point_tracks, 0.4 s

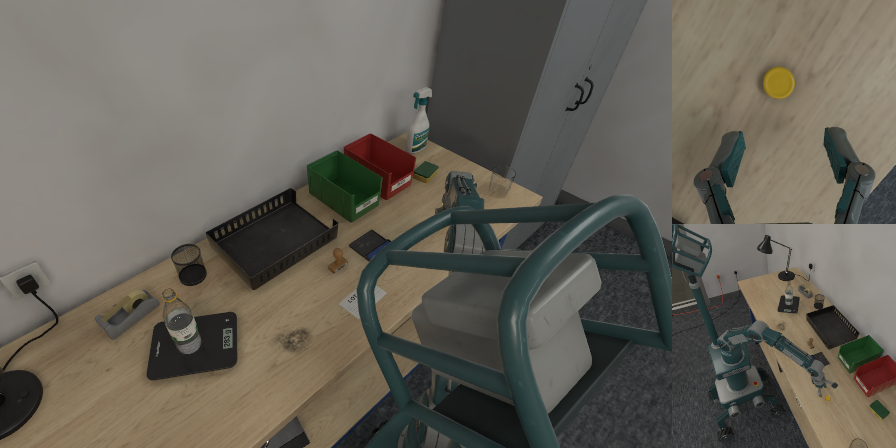R 366 -21 1396, 6 47 88, 98 14 -14, 56. Base. Camera 996, 0 -74 -68
0: (453.3, 197.6, 1.291)
1: (435.0, 215.2, 1.402)
2: (458.5, 218.3, 1.391)
base: (0.000, 0.000, 0.000)

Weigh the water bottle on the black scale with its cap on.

0: (452.3, 197.9, 1.303)
1: (435.1, 215.4, 1.413)
2: (456.6, 218.2, 1.403)
